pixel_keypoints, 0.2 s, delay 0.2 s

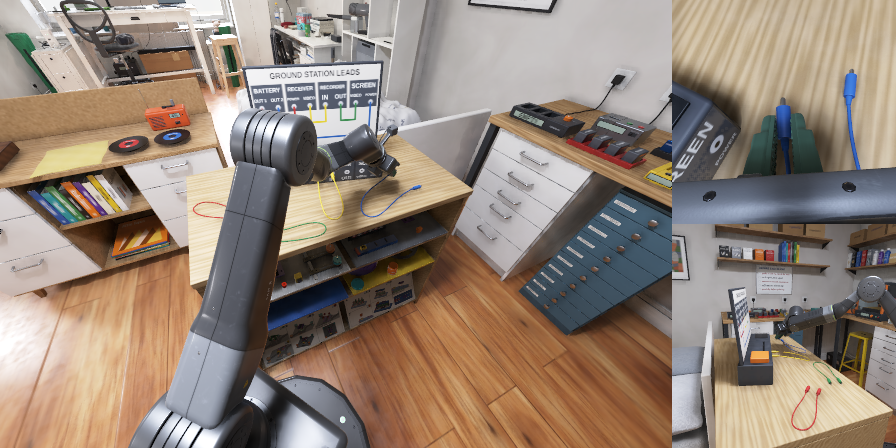R 191 -182 861, 53 19 82, 65 53 -54, 12. Base. Head -60 45. Camera 540, 0 -71 -71

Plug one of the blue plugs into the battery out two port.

R516401450524418465529421476 B500500500
